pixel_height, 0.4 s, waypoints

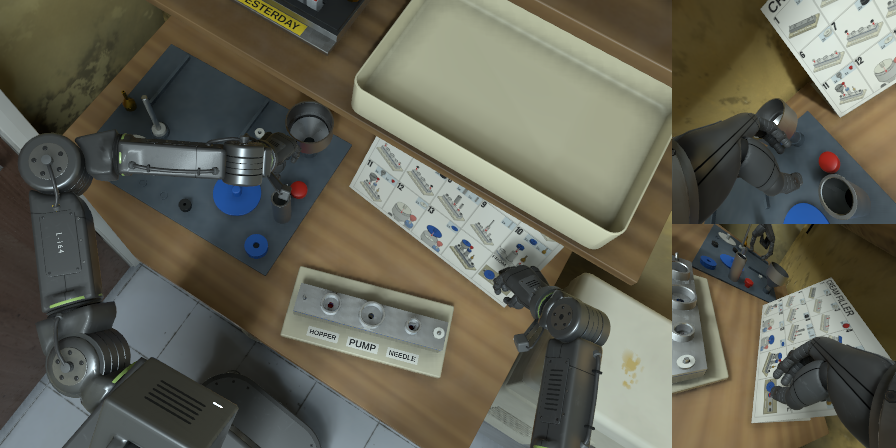R 361 1078 252, 0 100 0, -38 0 93, 8, tips 12 29 104, 20 50 105, 5 50 105, -8 34 56, -18 32 50. L -49 1107 512, 0 100 0, -51 0 -86, 34, tips 12 -16 104, 20 -63 105, 5 -63 105, -9 -34 55, -18 -33 50. Base. Camera 1251, 5 94 33, 100 -5 0

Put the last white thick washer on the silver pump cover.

R504294173500500500499t500500500i500500500m501499500r500501500l500500501 L257122076500498500501t500500500i500500500m500499500r500500499l500500500 B500500500
